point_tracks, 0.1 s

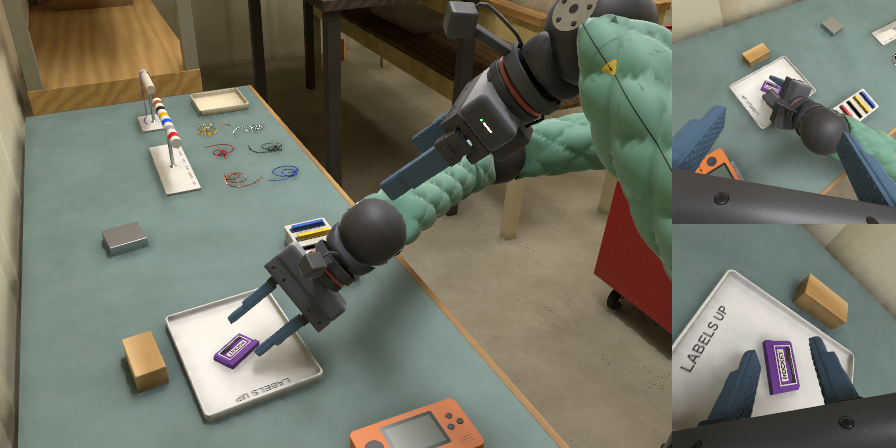R -113 142 833, -77 63 9, -63 -77 -1, 45. L 77 -64 639, -66 44 60, 37 -50 78, 100. Camera 613, -1 -85 -53
0: (319.5, 273.4, 0.823)
1: (265.4, 348.6, 0.833)
2: (234.4, 310.9, 0.833)
10: (508.8, 93.2, 0.567)
11: (426.1, 137.0, 0.686)
12: (393.3, 187.1, 0.592)

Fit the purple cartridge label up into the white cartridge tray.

0: (332.5, 249.5, 0.807)
1: (277.1, 326.5, 0.817)
2: (245.5, 288.0, 0.817)
10: (508.7, 93.2, 0.567)
11: (426.0, 137.0, 0.686)
12: (393.1, 187.0, 0.593)
